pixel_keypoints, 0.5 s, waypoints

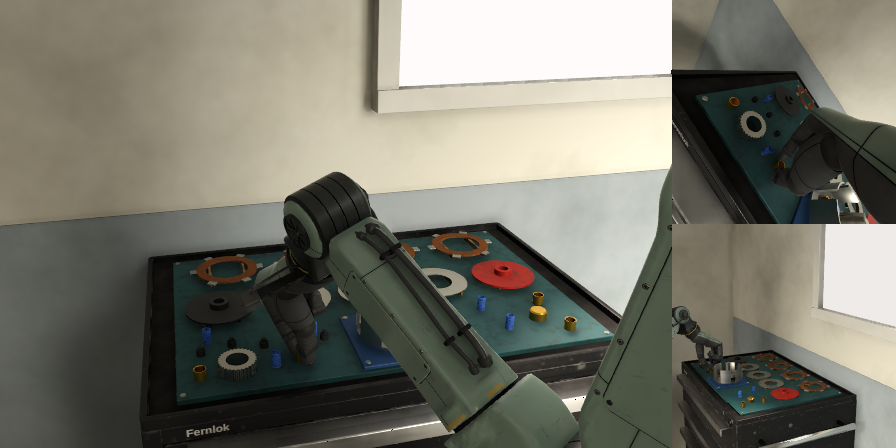R -46 159 833, 18 87 46, -51 -32 80, 2, tips 19 41 148, 21 71 151, 8 53 85, -13 49 75. Base. Camera 476, 0 -93 -37

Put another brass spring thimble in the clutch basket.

R444538490468660493462651489t501506498i501494498m500500495r500501497 B500500500
